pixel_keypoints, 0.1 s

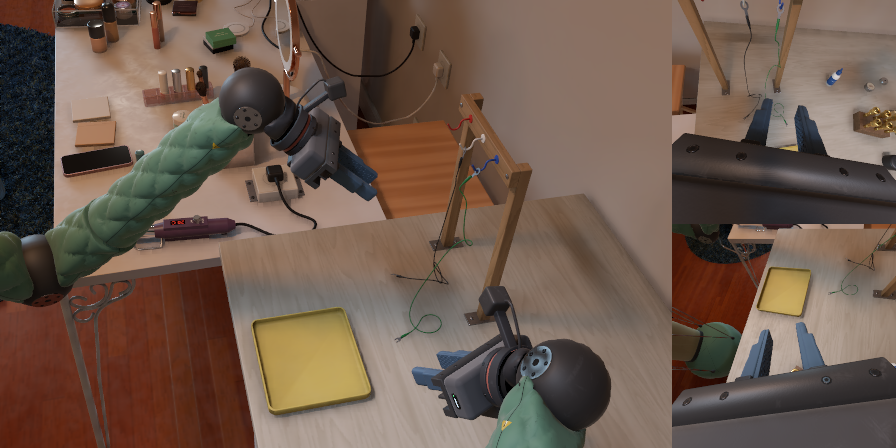R 119 174 922, -48 9 87, 79 -38 48, 30. L 45 -59 1111, 76 51 41, -5 68 -74, 29. Camera 994, 5 -73 -68

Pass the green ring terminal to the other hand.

done
